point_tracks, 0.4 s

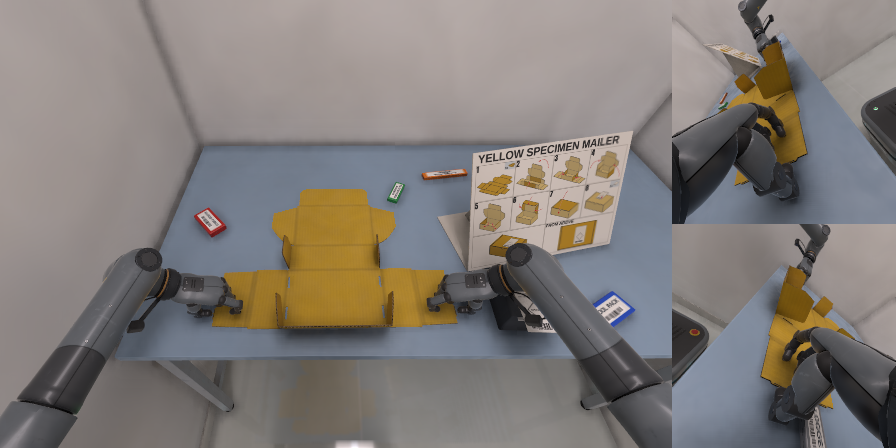R 264 201 760, -11 62 77, -98 -20 2, 25, tips 17 18 107, 27 76 109, 6 44 75, -13 41 67. L -268 207 755, 12 62 78, -97 23 -3, 25, tips 17 -18 107, 27 -75 109, 6 -44 75, -13 -40 67. Base. Head 0 50. Camera 1493, 0 -64 -77
0: (468.5, 283.8, 0.667)
1: (455.8, 309.9, 0.760)
2: (437.1, 306.1, 0.760)
3: (0.017, 0.018, 0.107)
4: (0.027, 0.076, 0.109)
5: (0.006, 0.044, 0.075)
6: (-0.013, 0.041, 0.067)
10: (198.5, 287.3, 0.662)
11: (211.9, 313.1, 0.755)
12: (230.7, 308.6, 0.756)
13: (0.017, -0.018, 0.107)
14: (0.027, -0.075, 0.109)
15: (0.006, -0.044, 0.075)
16: (-0.013, -0.040, 0.067)
base: (0.000, 0.000, 0.000)
head: (0.001, 0.872)

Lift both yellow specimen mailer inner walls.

0: (462.5, 285.3, 0.668)
1: (450.5, 311.3, 0.760)
2: (431.6, 308.5, 0.759)
3: (0.017, 0.018, 0.108)
4: (0.027, 0.076, 0.110)
10: (206.1, 288.9, 0.662)
11: (218.7, 314.3, 0.755)
12: (237.6, 310.9, 0.754)
13: (0.018, -0.017, 0.109)
14: (0.027, -0.076, 0.110)
16: (-0.013, -0.040, 0.066)
